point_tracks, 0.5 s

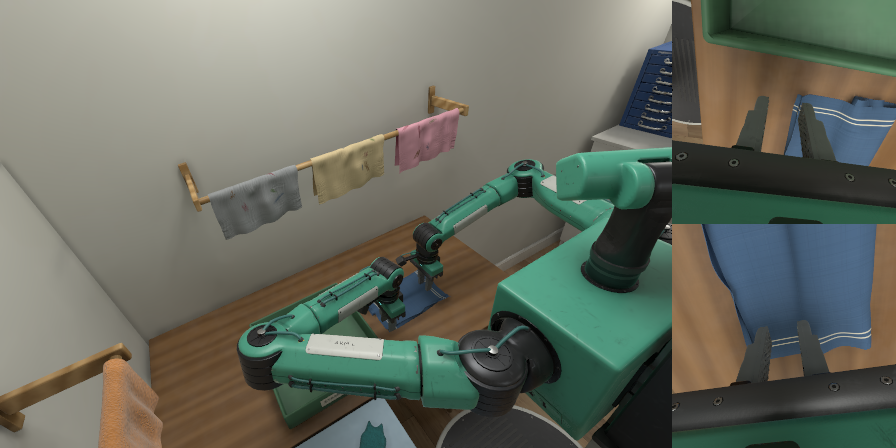R 305 205 1149, 11 79 60, -46 -50 74, 27. L 156 295 1004, 12 79 60, -46 -49 74, 30. Base. Camera 1730, -13 -79 -60
0: (425.6, 257.2, 1.077)
1: (428.3, 287.0, 1.132)
2: (419.5, 278.5, 1.166)
10: (385.9, 294.8, 0.932)
11: (382.4, 315.3, 1.022)
12: (392.0, 327.2, 0.985)
base: (0.000, 0.000, 0.000)

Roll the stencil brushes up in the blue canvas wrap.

0: (443.1, 262.6, 1.064)
1: (445.9, 292.8, 1.117)
2: (435.8, 283.5, 1.154)
10: (394.7, 294.0, 0.986)
11: (390.7, 313.5, 1.077)
12: (400.1, 324.7, 1.040)
